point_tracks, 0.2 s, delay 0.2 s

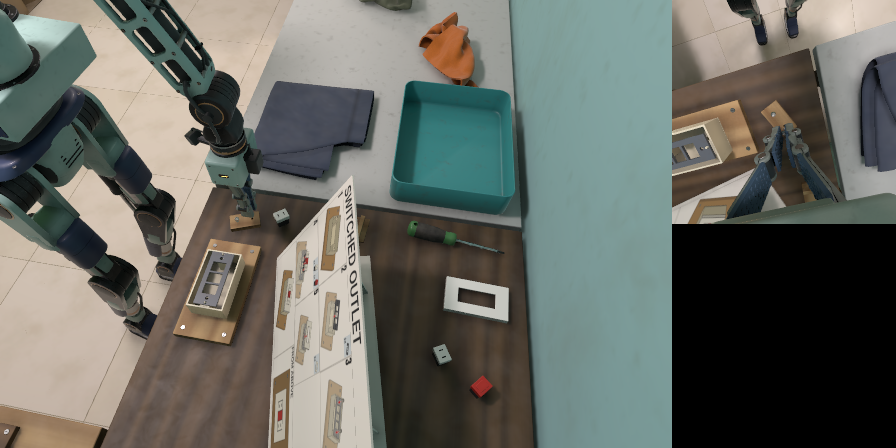R -184 -37 918, 2 56 83, 20 -81 55, 7. Base. Camera 1601, -1 -55 -83
0: (235.2, 167.0, 0.819)
1: (244.9, 210.5, 0.911)
2: (249.0, 200.1, 0.926)
base: (0.000, 0.000, 0.000)

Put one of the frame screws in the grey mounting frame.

0: (225.4, 149.6, 0.761)
1: (238.6, 196.3, 0.855)
2: (239.1, 188.2, 0.866)
